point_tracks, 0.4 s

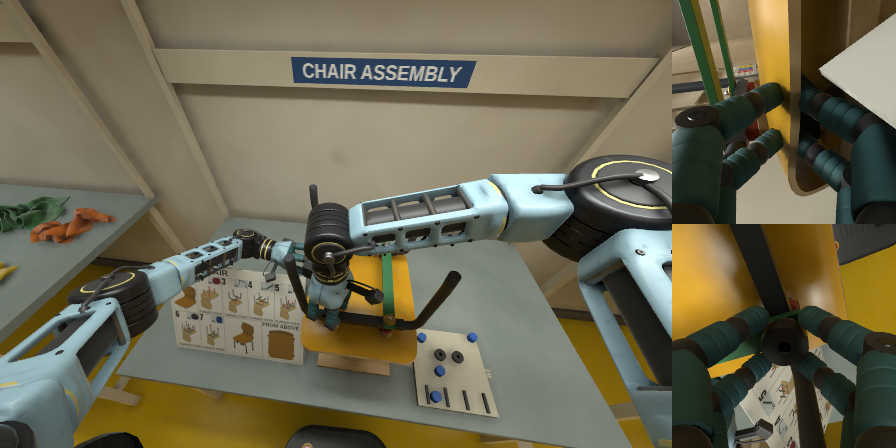R -8 173 461, 0 72 69, -43 63 -65, 18, tips 19 -17 131, 19 17 131, -19 17 131, -19 -17 131. L -48 112 638, 97 26 -2, -15 63 77, 1, tips 18 10 130, 19 -7 130, -19 -7 131, -19 11 130. Base. Camera 1503, 0 -72 -70
0: (329.9, 274.5, 0.378)
1: (334.9, 299.3, 0.474)
2: (326.7, 315.4, 0.449)
3: (0.019, -0.017, 0.131)
4: (0.019, 0.017, 0.131)
5: (-0.019, 0.017, 0.131)
6: (-0.019, -0.017, 0.131)
10: (277.5, 251.4, 0.640)
11: (317.7, 264.1, 0.646)
12: (318.4, 260.5, 0.630)
13: (0.018, 0.010, 0.130)
14: (0.019, -0.007, 0.130)
15: (-0.019, -0.007, 0.131)
16: (-0.019, 0.011, 0.130)
base: (0.000, 0.000, 0.000)

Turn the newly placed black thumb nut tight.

0: (329.8, 274.9, 0.378)
1: (327.8, 301.2, 0.471)
2: (334.4, 313.9, 0.451)
3: (0.019, -0.012, 0.131)
4: (0.019, 0.012, 0.131)
5: (-0.019, 0.012, 0.131)
6: (-0.019, -0.012, 0.131)
10: (277.4, 251.1, 0.639)
11: (317.6, 263.9, 0.646)
12: (318.3, 260.5, 0.630)
13: (0.018, -0.016, 0.114)
14: (0.020, 0.024, 0.110)
15: (-0.018, 0.027, 0.107)
16: (-0.018, -0.030, 0.092)
